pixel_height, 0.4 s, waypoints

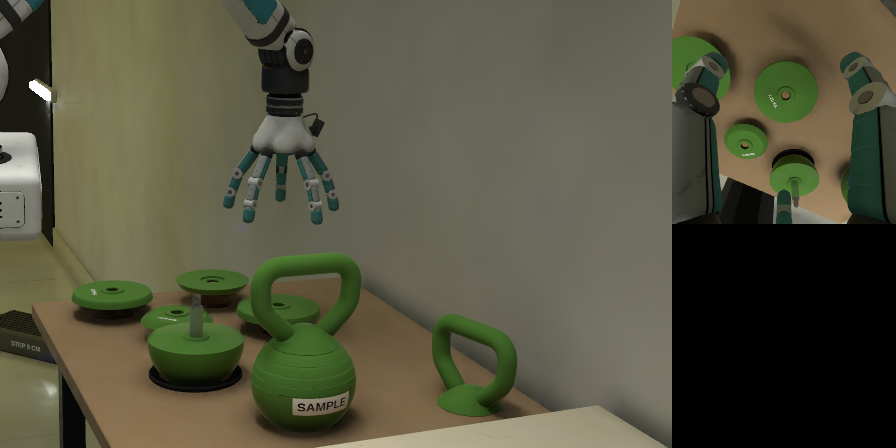R -73 397 1777, 0 100 0, 7 0 -100, 158, tips 0 -90 147, 85 -28 147, 53 73 147, -53 73 147, -85 -28 147. Base. Camera 605, 1 23 97, 100 -4 0

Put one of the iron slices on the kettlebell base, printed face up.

R281211198500500500497t500505500i495502500m497496500r503496500l505502500 B500500500
